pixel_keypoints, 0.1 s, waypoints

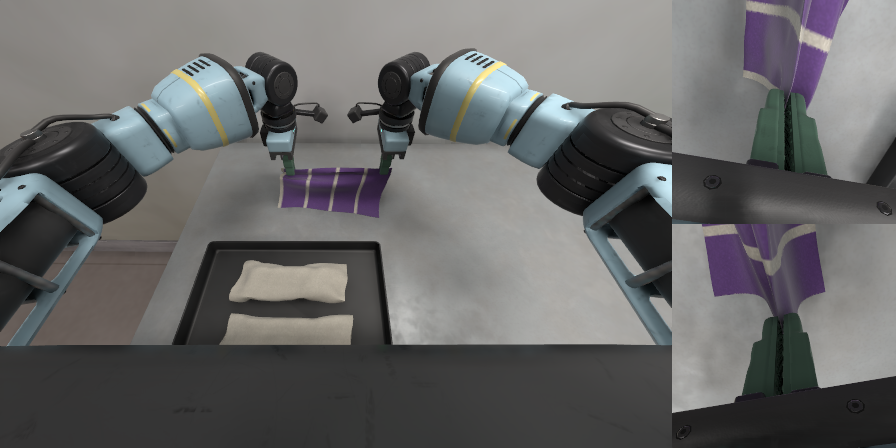R 122 -141 591, 0 57 82, -1 -82 57, 2. L -115 -138 588, 0 58 82, 0 82 -58, 3. Base. Head 0 55. Camera 1310, 0 -57 -82

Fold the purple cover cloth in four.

R561319416551401425549389434 L440319414449402424451389433 B500500500 E504497
